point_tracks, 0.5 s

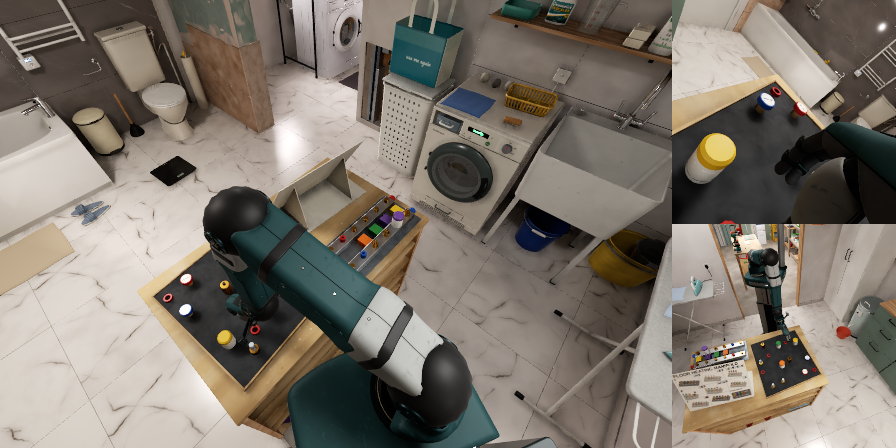R -277 281 919, 0 61 79, -83 -44 34, 56, tips 15 12 125, 24 82 125, 7 82 125. Base. Head -18 52. Camera 1001, 0 -62 -79
0: (233.3, 299.1, 0.824)
1: (252.9, 322.2, 0.906)
2: (234.7, 308.8, 0.931)
3: (0.015, 0.012, 0.125)
4: (0.024, 0.082, 0.125)
5: (0.007, 0.082, 0.125)
base: (0.000, 0.000, 0.000)
head: (-0.317, 0.904)

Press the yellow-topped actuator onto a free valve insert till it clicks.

0: (208.0, 318.2, 0.804)
1: (231.6, 338.7, 0.888)
2: (211.0, 327.5, 0.908)
